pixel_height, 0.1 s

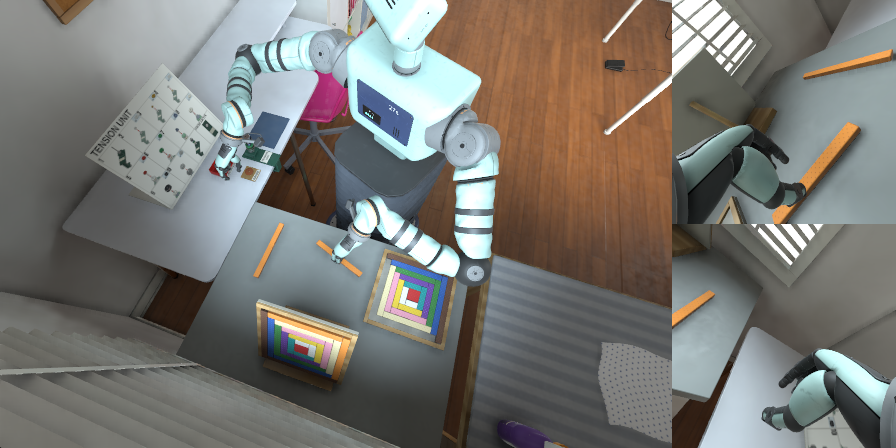R -329 808 537, 0 100 1, -70 1 -71, 18, tips 12 18 105, 12 61 106, 6 36 62. L 18 885 289, 0 100 0, 69 0 72, 18, tips 13 -18 104, 12 -61 105, 5 -36 62. Base. Camera 940, 0 91 41, 100 0 0

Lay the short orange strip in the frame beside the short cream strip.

R232173132500500500500t500499500i500500500m500500500 L338254036499491501501t500500500i500500500m500500500 B500500500
